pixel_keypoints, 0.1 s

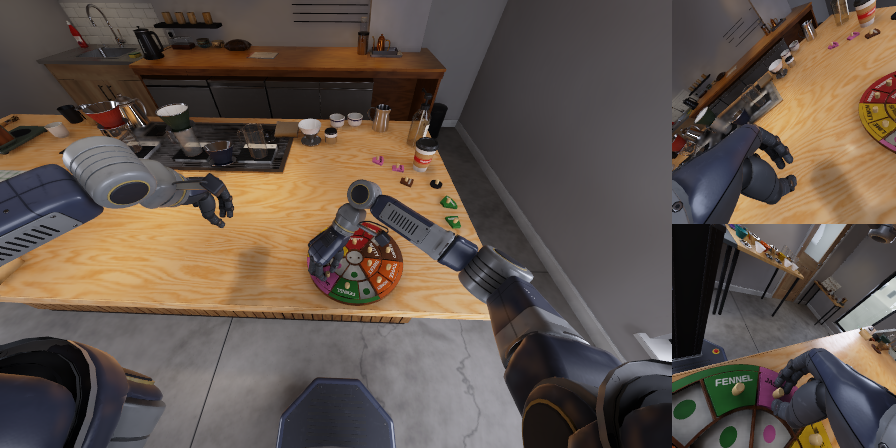R -24 130 610, -2 70 72, -83 39 -41, 15, tips 15 31 125, 24 63 126, 6 60 125, -10 40 65, -21 39 58. L -258 -15 512, 0 65 76, -5 76 -65, 15, tips 15 -32 125, 24 -62 126, 6 -61 125, -9 -40 66, -21 -39 59. Base. Camera 1532, 0 -65 -76

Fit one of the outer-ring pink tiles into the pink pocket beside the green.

R490528500497564503484575498t500500500i500500500m500502500r500500500l500500500 L362425500384497500390481500t500500500i500500500m500500500r500500500l500500500 B500500500
